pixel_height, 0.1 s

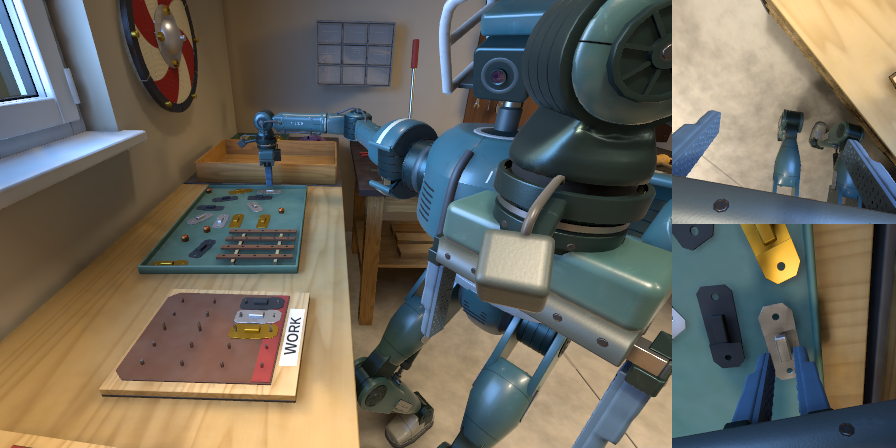R -226 407 1104, 0 100 0, -12 0 99, 19. L 125 205 167, 0 100 0, -58 0 82, 110. Base. Camera 455, 1 46 89, 100 -2 0

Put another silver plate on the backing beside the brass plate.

R268182043 L498368250 B500500500
